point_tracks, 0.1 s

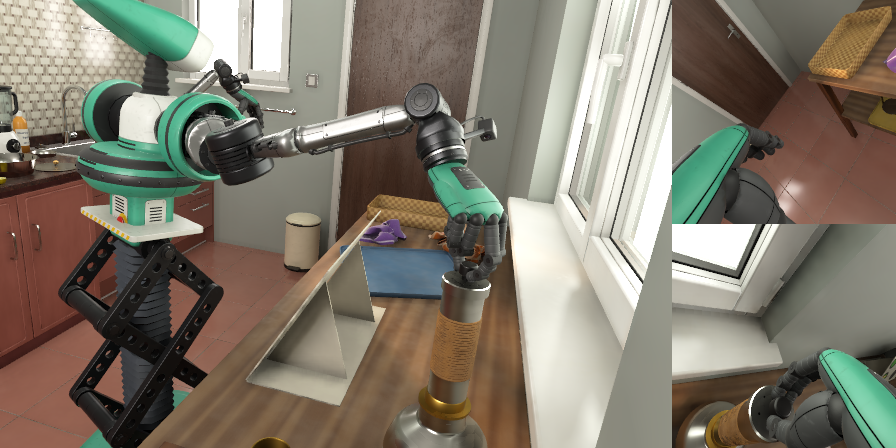R 177 57 657, -7 95 31, 50 31 -81, 16, tips 16 31 124, 24 62 125, 6 63 125, -10 43 56, -22 42 50. L -320 -360 1801, -8 95 30, -67 18 -72, 96, tips 15 12 123, 21 -106 124, 4 -106 125, -13 -107 122, -28 -104 102. Base. Camera 597, 7 -95 -30
0: (482.4, 178.1, 0.619)
1: (458.0, 260.8, 0.671)
2: (477.4, 271.1, 0.642)
3: (0.016, 0.031, 0.124)
4: (0.024, 0.062, 0.125)
5: (0.006, 0.063, 0.125)
6: (-0.010, 0.043, 0.056)
7: (-0.022, 0.042, 0.050)
10: (248.4, 90.9, 1.765)
11: (234.7, 125.2, 1.759)
12: (260.0, 124.2, 1.843)
13: (0.015, 0.012, 0.123)
14: (0.021, -0.106, 0.124)
15: (0.004, -0.106, 0.125)
16: (-0.013, -0.107, 0.122)
17: (-0.028, -0.104, 0.102)
base: (0.000, 0.000, 0.000)

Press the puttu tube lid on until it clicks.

0: (481.7, 182.2, 0.621)
1: (461.3, 266.4, 0.667)
2: (472.8, 272.6, 0.649)
3: (0.017, 0.045, 0.120)
4: (0.023, 0.056, 0.123)
5: (0.006, 0.055, 0.122)
7: (-0.021, 0.041, 0.051)
